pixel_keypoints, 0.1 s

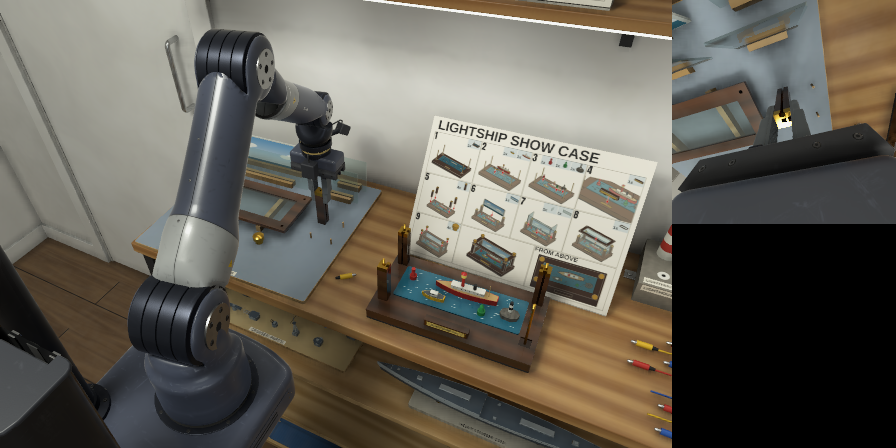R -34 -64 1280, 6 75 65, 89 26 -38, 20. Base. Camera 877, -6 -75 -66

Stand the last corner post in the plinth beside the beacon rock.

R480385494481449492488452498 B500500500
